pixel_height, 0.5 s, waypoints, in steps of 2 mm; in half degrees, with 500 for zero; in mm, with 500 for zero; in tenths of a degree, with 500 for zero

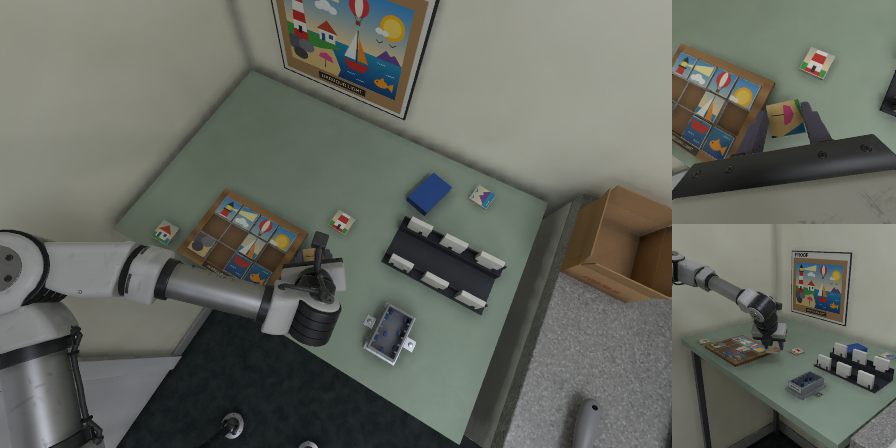R -53 650 179, -7 79 61, 99 1 11, 47. Base. Camera 1561, -1 93 36, 100 1 0

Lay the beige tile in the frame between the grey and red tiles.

R243250458501427500489 B500500500
